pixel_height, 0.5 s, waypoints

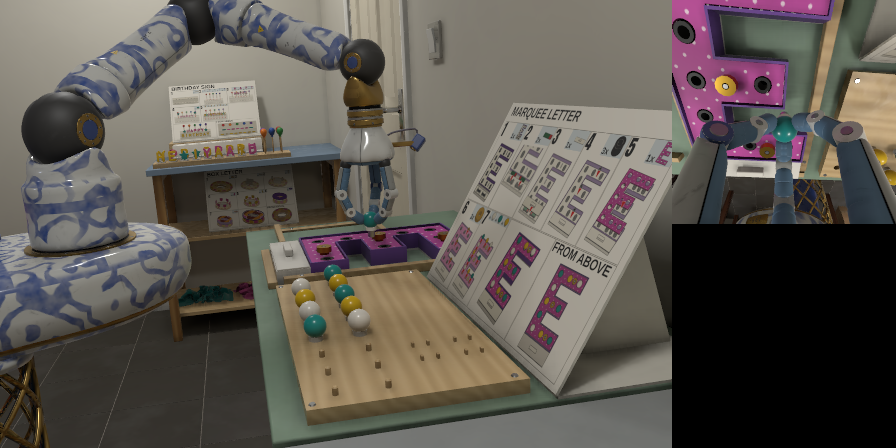R 43 227 1100, 0 100 -1, -29 -1 -96, 19, tips 0 -16 145, 15 9 146, -16 9 145. Base. Camera 304, -2 21 98, 100 7 0

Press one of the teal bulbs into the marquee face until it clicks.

R416201073501500499485t500514493i482489488m519489489 B500500500
